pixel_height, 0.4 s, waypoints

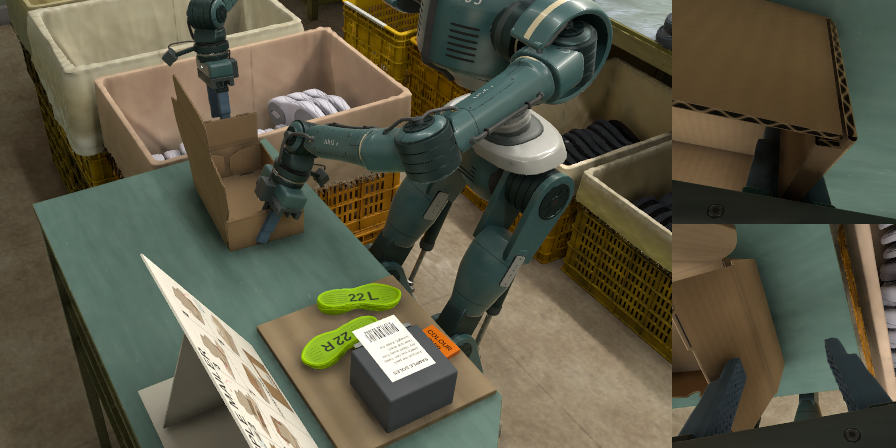R -221 844 1408, 9 97 -23, -39 24 89, 66. L -122 944 1150, -40 89 -20, 42 -1 -91, 9. Base. Camera 966, 1 62 78, 100 -2 0

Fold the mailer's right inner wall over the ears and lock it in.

R226132105515500506519 L261237012497500504491 B500500500
